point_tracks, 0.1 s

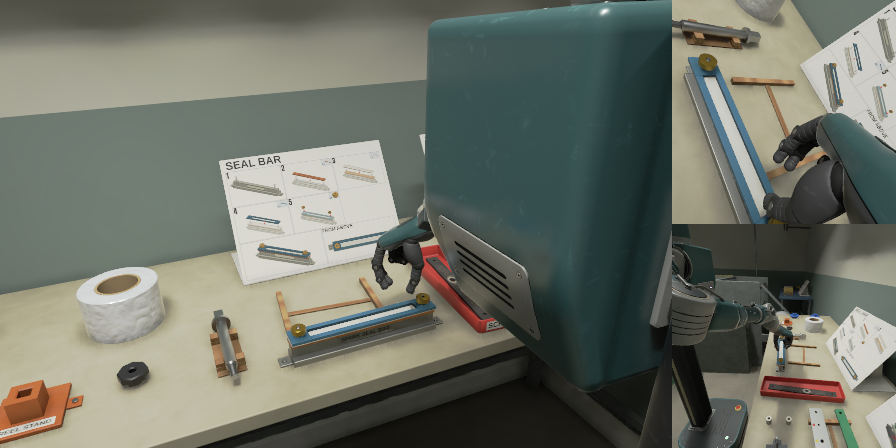R 114 109 850, 4 93 36, -84 -16 51, 31, tips 15 23 125, 23 70 126, 6 69 125, -10 40 66, -22 39 59. Camera 526, -5 -93 -37
0: (397.7, 221.2, 0.806)
1: (410.2, 285.7, 0.836)
2: (384.6, 279.3, 0.863)
3: (0.015, 0.023, 0.125)
4: (0.023, 0.070, 0.126)
5: (0.006, 0.069, 0.125)
6: (-0.010, 0.040, 0.066)
7: (-0.022, 0.039, 0.059)

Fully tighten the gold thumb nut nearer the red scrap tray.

0: (412.8, 218.9, 0.817)
1: (425.3, 281.7, 0.851)
2: (398.2, 277.4, 0.871)
5: (0.006, 0.070, 0.125)
7: (-0.021, 0.039, 0.059)
